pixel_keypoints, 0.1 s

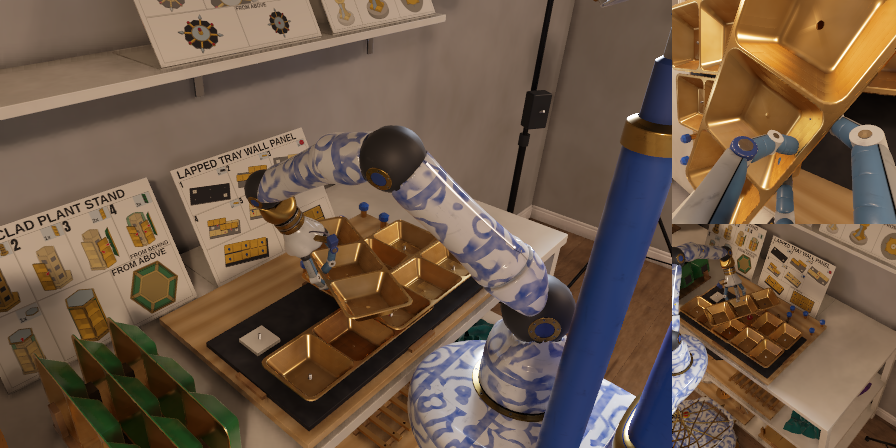R -15 97 1186, 48 65 59, -80 60 0, 41, tips 0 8 135, 32 20 147, -33 21 147. Base. Camera 810, 1 -87 -50

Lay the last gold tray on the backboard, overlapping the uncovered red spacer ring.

R451508511491558495471575503t500509492i497491499m502492499 B500500500
